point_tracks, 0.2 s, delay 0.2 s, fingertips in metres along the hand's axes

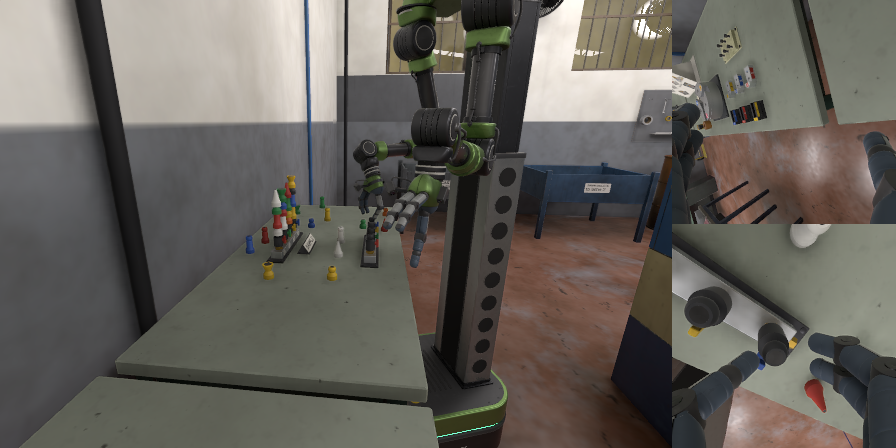R 134 -44 1323, -7 90 42, -56 -39 73, 40, tips 0 -29 145, 12 28 146, -12 28 146. L 131 36 631, -41 84 -36, 40 52 75, 126, tips 0 75 145, 12 -74 147, -12 -74 147. Base. Camera 462, 0 -96 -29
0: (372.7, 182.6, 1.273)
1: (374.0, 214.5, 1.301)
2: (364.4, 209.0, 1.345)
3 thumb: (0.000, -0.029, 0.145)
4 index: (0.012, 0.028, 0.146)
5 middle: (-0.012, 0.028, 0.146)
10: (424.9, 190.6, 0.674)
11: (413.8, 259.2, 0.686)
12: (394.4, 221.9, 0.575)
13 thumb: (0.000, 0.075, 0.145)
14 index: (0.012, -0.074, 0.147)
15 middle: (-0.012, -0.074, 0.147)
base: (0.000, 0.000, 0.000)

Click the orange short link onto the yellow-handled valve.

0: (351.4, 178.9, 1.321)
1: (351.4, 209.4, 1.357)
2: (341.1, 203.6, 1.393)
5 middle: (-0.012, 0.029, 0.146)
10: (424.7, 190.8, 0.673)
11: (413.7, 259.4, 0.686)
12: (394.2, 222.3, 0.575)
